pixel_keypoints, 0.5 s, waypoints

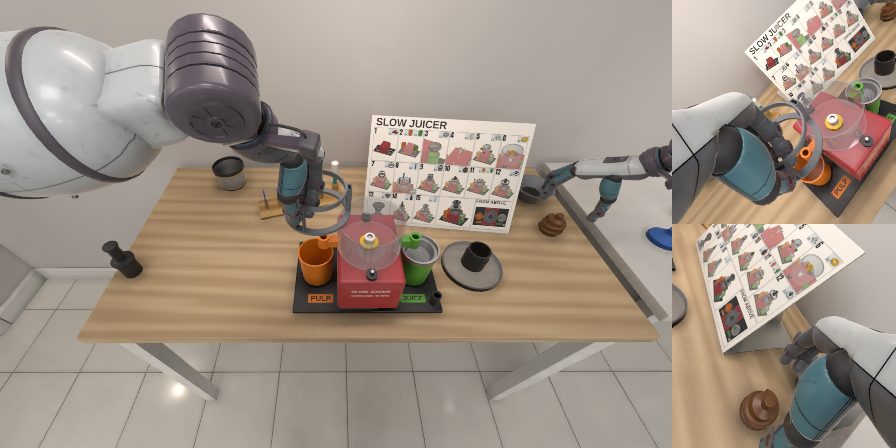R 626 -55 772, -1 67 74, -64 -57 51, 95, tips 21 0 153, 34 115 155, 9 116 155. L -62 -24 490, -6 76 65, -38 58 -72, 4, tips 21 -44 153, 34 -68 154, 8 -68 154. Base. Head 0 48. Camera 642, 0 -67 -74

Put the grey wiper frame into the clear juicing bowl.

R762414500756487497708451503t500500500i500500500m500500500 L534381517522482520526474511t501490497i499506498m500505498 B500500500 E500500
